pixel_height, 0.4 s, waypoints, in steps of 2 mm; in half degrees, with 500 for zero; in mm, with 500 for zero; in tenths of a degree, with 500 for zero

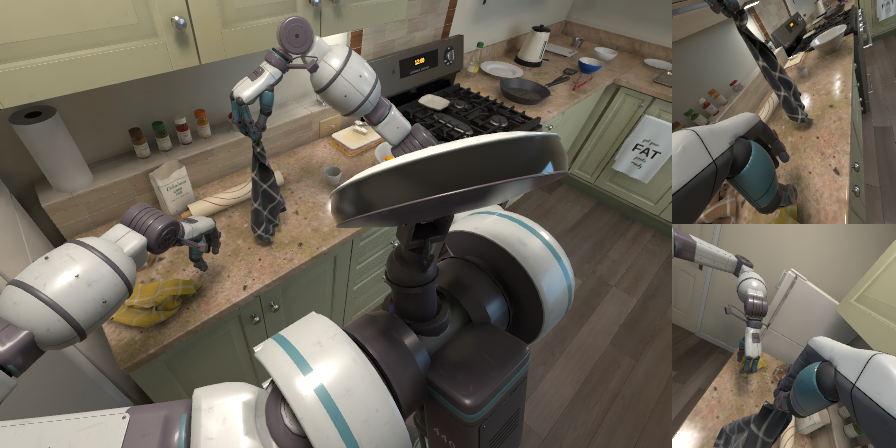R -191 487 816, -8 99 -6, -85 -10 -52, 0, tips 24 49 154, 31 61 155, 10 63 156. L -309 738 602, -1 100 1, -15 1 -99, 38, tips 21 -29 153, 30 -87 155, 6 -87 154. Base. Camera 1796, 3 71 71, 100 -4 0

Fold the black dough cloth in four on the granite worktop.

R233141646500500500501t502538482i497477489m497486493 L207256529500500500499t500500500i500500500m500500500 B500500500
